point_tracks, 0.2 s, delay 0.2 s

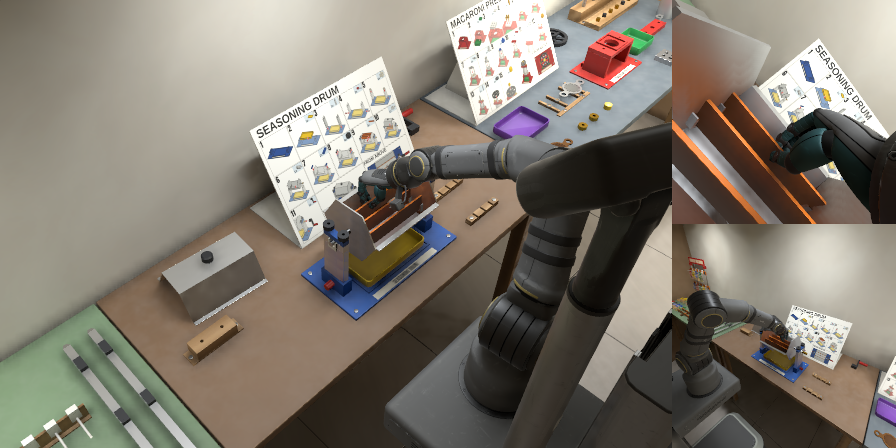R 73 -46 1392, -8 63 78, -77 -53 35, 0, tips 14 33 103, 20 45 105, 5 43 105. Base. Camera 1116, -1 -69 -72
0: (375.7, 163.3, 1.299)
1: (372.3, 204.1, 1.388)
2: (365.1, 199.4, 1.395)
3: (0.014, 0.033, 0.103)
4: (0.020, 0.045, 0.105)
5: (0.005, 0.043, 0.105)
base: (0.000, 0.000, 0.000)

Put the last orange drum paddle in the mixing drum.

0: (375.8, 163.4, 1.299)
1: (373.2, 204.8, 1.388)
2: (364.2, 198.9, 1.396)
3: (0.014, 0.029, 0.104)
4: (0.019, 0.048, 0.105)
5: (0.005, 0.046, 0.105)
